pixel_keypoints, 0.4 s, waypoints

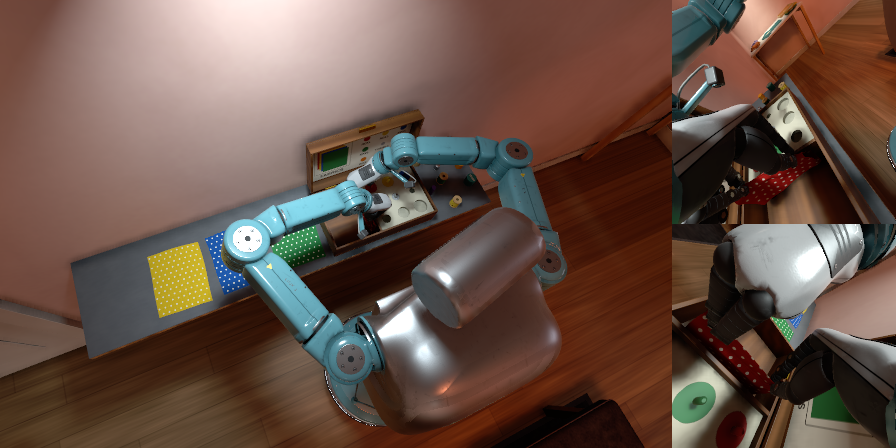R 55 -109 1170, -18 17 97, -91 35 -23, 0, tips 13 32 124, 21 42 122, 6 45 63. L 110 -21 1136, -9 38 92, -86 43 -26, 0, tips 14 -37 125, 17 -51 125, 6 -44 65. Base. Camera 1136, 9 -38 -92

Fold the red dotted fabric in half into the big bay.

R519435511t504512497i498493497m500500500 L537469512527497511533493511t502489497i502509496m500500500 B500500500
